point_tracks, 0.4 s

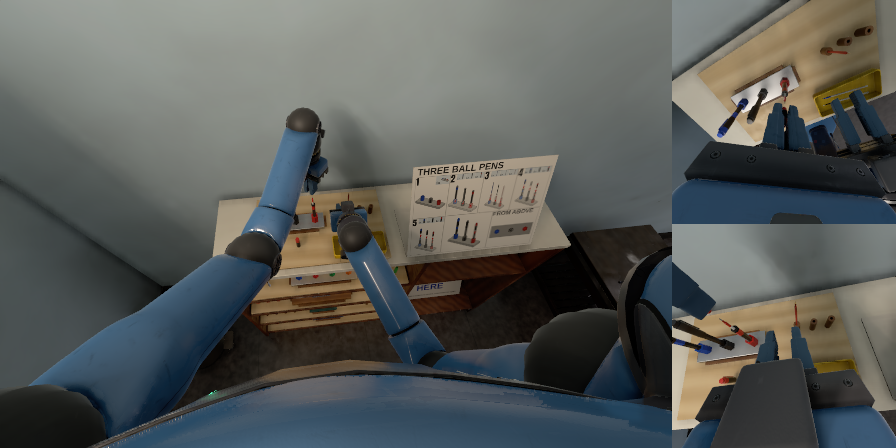R 24 -46 861, -9 -35 93, 99 -10 6, 22. L -73 -105 839, 0 52 85, 86 44 -27, 8. Base. Camera 859, 0 -52 -85
0: (348.4, 221.2, 0.749)
1: (336.0, 208.1, 0.860)
2: (350.0, 206.7, 0.863)
10: (306.5, 157.3, 0.737)
11: (313.9, 188.9, 0.836)
12: (305.8, 184.9, 0.843)
base: (0.000, 0.000, 0.000)

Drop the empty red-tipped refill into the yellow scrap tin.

0: (345.7, 221.0, 0.749)
1: (333.7, 207.9, 0.860)
2: (347.7, 206.5, 0.862)
10: (278.2, 159.8, 0.733)
11: (288.0, 190.4, 0.833)
12: (281.9, 188.0, 0.838)
